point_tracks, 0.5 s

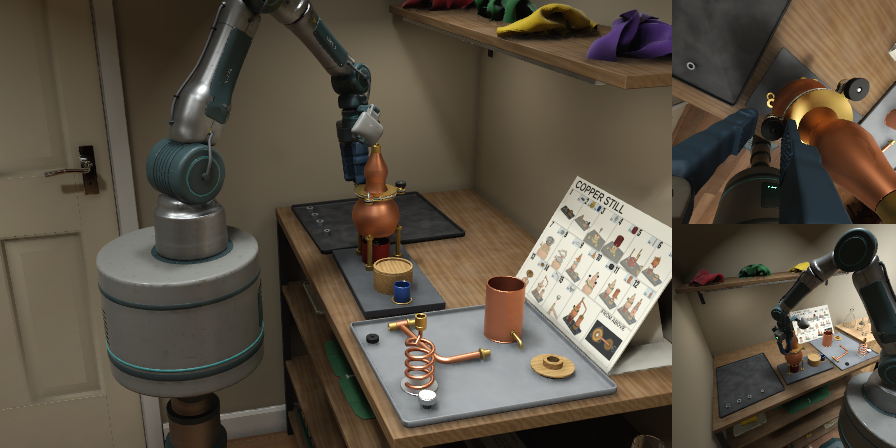R 62 -112 1952, 10 97 22, 51 13 -85, 34. Base. Camera 825, -2 -93 -36
0: (355.2, 130.5, 1.926)
1: (354.1, 177.3, 1.974)
2: (365.6, 179.2, 1.929)
base: (0.000, 0.000, 0.000)

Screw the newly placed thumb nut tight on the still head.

0: (354.5, 130.2, 1.929)
1: (355.4, 177.3, 1.969)
2: (363.9, 178.3, 1.939)
